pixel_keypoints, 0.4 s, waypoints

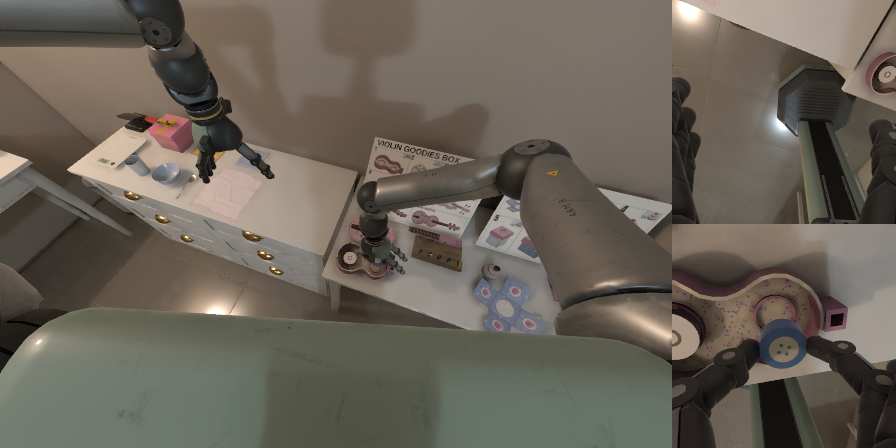R 141 123 766, 19 55 81, 93 15 -32, 32, tips 0 -26 144, 23 88 140, 0 23 146, -23 87 141. L -238 -126 544, 0 51 86, 100 5 -3, 126, tips 0 76 145, 23 -74 147, 0 -74 147, -23 -74 147. Base. Camera 797, 0 -51 -86

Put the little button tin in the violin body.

R537534544534556535544558541t500503499i500500500m500494499r500500500 L379357500 B500500500
